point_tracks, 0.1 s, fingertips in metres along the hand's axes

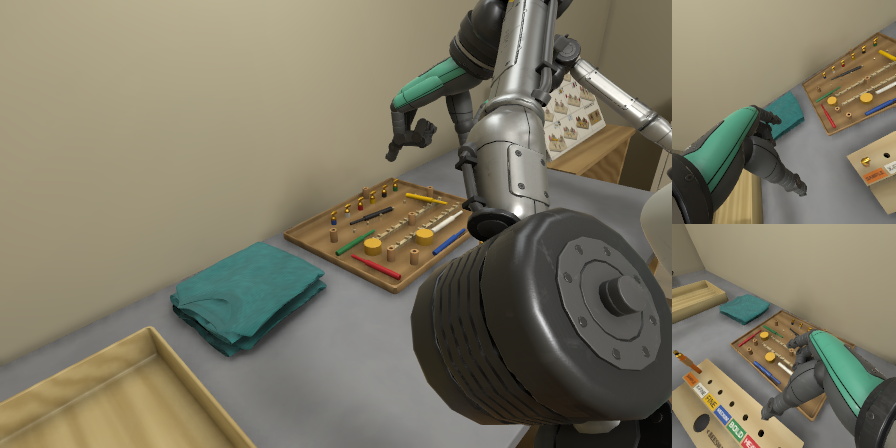R 312 -152 855, -17 98 -10, -93 -12 34, 72, tips 15 -12 123, 16 105 124, 6 44 74, -10 40 66, -22 39 60. L 121 -81 557, 7 87 48, 78 25 -58, 72, tips 15 12 123, 16 -106 124, 6 -44 74, -10 -40 66, -21 -39 60. Base. Camera 489, -7 -87 -48
0: (500.9, 88.5, 0.867)
1: (518.1, 147.6, 0.839)
2: (468.9, 144.7, 0.870)
3 thumb: (0.015, -0.012, 0.123)
4 index: (0.016, 0.105, 0.124)
5 middle: (0.006, 0.044, 0.074)
6 ring: (-0.010, 0.040, 0.066)
7 little: (-0.022, 0.039, 0.060)
10: (432.1, 61.6, 0.499)
11: (462.3, 166.1, 0.530)
12: (397.9, 154.0, 0.583)
13 thumb: (0.015, 0.012, 0.123)
14 index: (0.016, -0.106, 0.124)
15 middle: (0.006, -0.044, 0.074)
16 ring: (-0.010, -0.040, 0.066)
17 little: (-0.021, -0.039, 0.060)
base: (0.000, 0.000, 0.000)

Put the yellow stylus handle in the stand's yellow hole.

0: (488.3, 87.4, 0.862)
1: (506.3, 147.1, 0.837)
2: (457.4, 144.6, 0.866)
4 index: (0.016, 0.106, 0.124)
7 little: (-0.021, 0.039, 0.059)
10: (432.0, 61.6, 0.500)
11: (462.2, 166.2, 0.531)
12: (397.9, 154.0, 0.584)
15 middle: (0.007, -0.043, 0.075)
17 little: (-0.022, -0.039, 0.060)
